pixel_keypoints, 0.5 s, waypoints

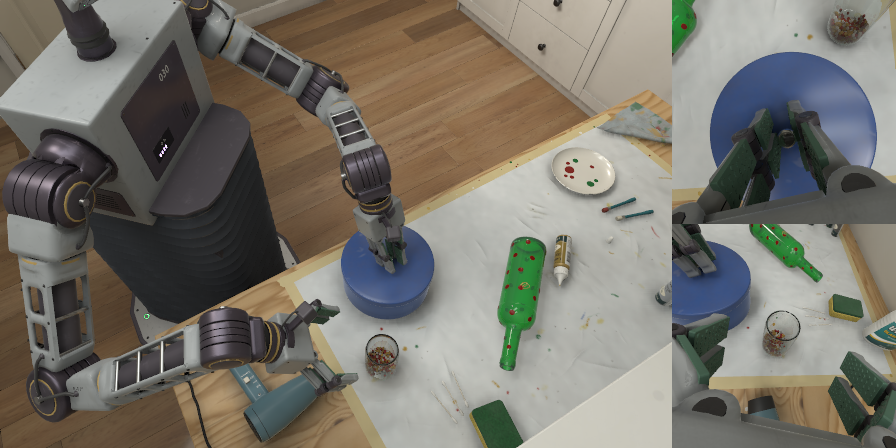R 6 218 867, 73 22 65, 24 80 -54, 112. L 114 70 1030, 25 73 63, -78 54 -31, 20. Camera 1018, -4 -55 -83

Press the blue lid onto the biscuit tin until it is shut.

R449676500 L542490511549556513556548508
